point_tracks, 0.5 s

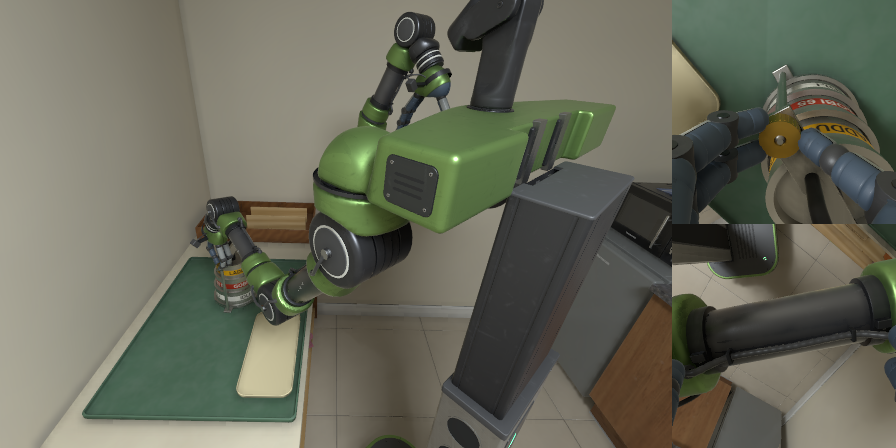R 227 -235 832, -3 88 47, -66 -37 65, 126, tips 0 -75 146, 12 74 147, -12 74 147. L -394 132 1102, -3 88 48, -78 -32 54, 19, tips 0 18 145, 12 -18 147, -12 -18 146. Base. Camera 1697, 3 -88 -48
0: (431.6, 80.3, 0.775)
1: (449.0, 137.1, 0.784)
2: (401.0, 126.2, 0.879)
3: (0.000, -0.075, 0.146)
4: (0.012, 0.074, 0.147)
5: (-0.012, 0.074, 0.147)
10: (213.6, 231.2, 1.044)
11: (215.6, 259.6, 1.112)
12: (222.3, 264.0, 1.091)
13: (0.000, 0.018, 0.145)
14: (0.012, -0.018, 0.147)
15: (-0.012, -0.018, 0.146)
base: (0.000, 0.000, 0.000)

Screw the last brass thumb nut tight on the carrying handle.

0: (431.7, 80.3, 0.775)
1: (449.0, 137.1, 0.784)
2: (401.0, 126.2, 0.879)
10: (213.5, 231.2, 1.044)
11: (213.8, 260.0, 1.109)
12: (224.0, 263.6, 1.093)
13: (0.000, 0.020, 0.145)
14: (0.012, -0.021, 0.147)
15: (-0.012, -0.021, 0.147)
